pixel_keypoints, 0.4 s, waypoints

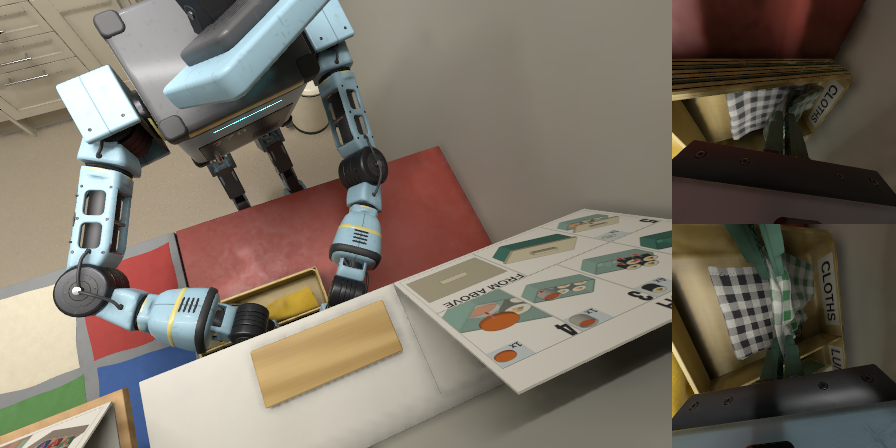R -111 347 815, 31 67 68, 33 60 -73, 5. L -21 320 826, -20 81 55, 32 59 -74, 5. Base. Camera 964, 4 -33 -94

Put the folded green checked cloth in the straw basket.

R433669522451682535454699533 L499635522489681533485663535 B500500500
